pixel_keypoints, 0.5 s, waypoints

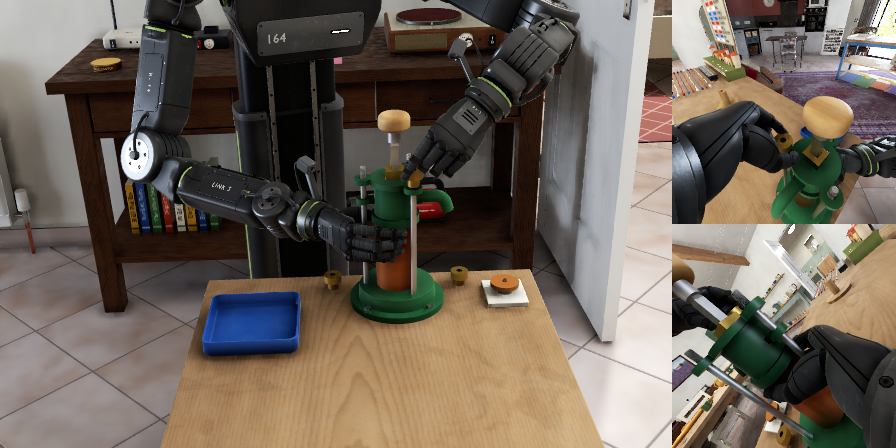R 87 2 1215, 100 -3 -3, -1 42 -91, 49, tips 14 11 105, 17 73 107, 4 72 105, -10 73 102, -23 73 92. L 107 -77 1144, -53 62 58, 41 -40 82, 13, tips 13 -25 104, 14 -64 107, 5 -36 62, -8 -34 56, -18 -33 50. Base. Camera 649, -4 -90 -43

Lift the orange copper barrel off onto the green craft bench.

R475506499558490493559514504t502546481i500486499m500480495r500492499l500499501 L618326488567414487560426490t499501500i498509498m501500500r500500501l500500500 B500500501
